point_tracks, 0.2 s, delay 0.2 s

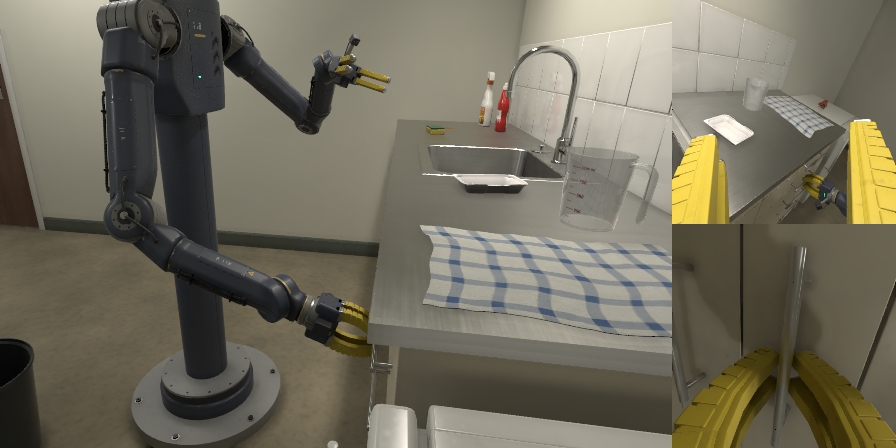R 92 250 910, 92 39 -2, 36 -85 -38, 9. L 98 -419 1211, 53 37 -76, -75 -21 -62, 110. Camera 586, 2 -94 -35
0: (326.5, 318.7, 0.912)
1: (376.0, 346.3, 0.916)
2: (381.4, 336.2, 0.905)
10: (346.3, 69.8, 1.303)
11: (352.9, 64.0, 1.171)
12: (385.4, 83.6, 1.252)

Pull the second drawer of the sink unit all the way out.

0: (301.8, 316.1, 0.921)
1: (351.5, 342.3, 0.923)
2: (355.4, 334.5, 0.915)
10: (346.2, 69.8, 1.303)
11: (352.8, 64.0, 1.170)
12: (385.4, 83.6, 1.252)
